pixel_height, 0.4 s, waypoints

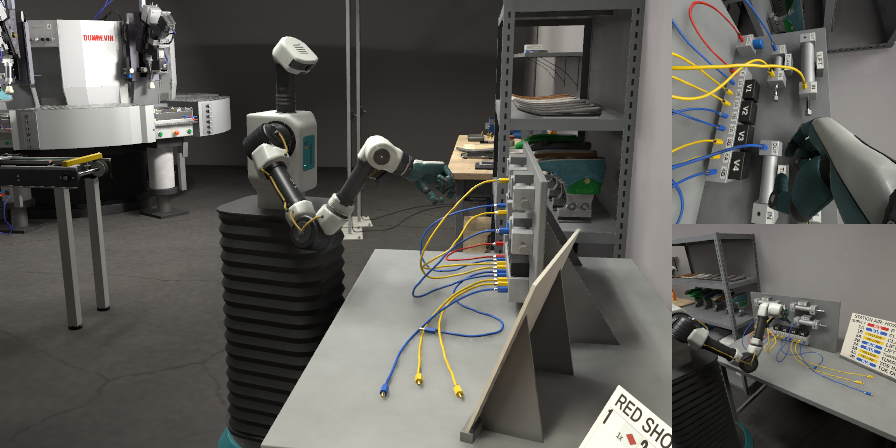R 291 362 1822, 60 69 -41, 67 -15 73, 12, tips 17 28 106, 17 66 108, 7 44 74, -10 40 66, -21 39 59. Base. Camera 651, 0 22 97, 100 1 0

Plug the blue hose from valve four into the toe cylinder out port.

R414235224494547508501t500500500i500500500m500500500r500500500l500500500 B500500500
